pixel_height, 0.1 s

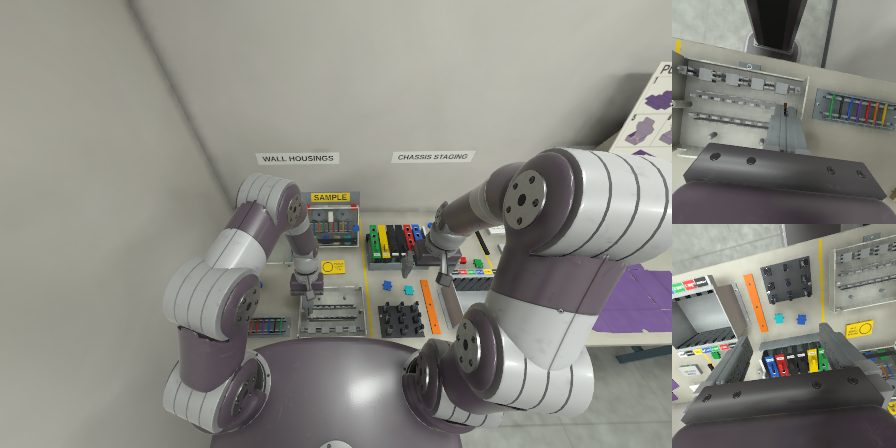R 237 591 304, 0 100 0, -100 0 0, 94. L -86 760 266, 0 90 -43, -100 -1 -2, 4. Base. Head 0 52. Camera 846, 0 78 62, 100 0 0

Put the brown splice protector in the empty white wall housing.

R423271255500500500500 L323306077500499499496 B500500500
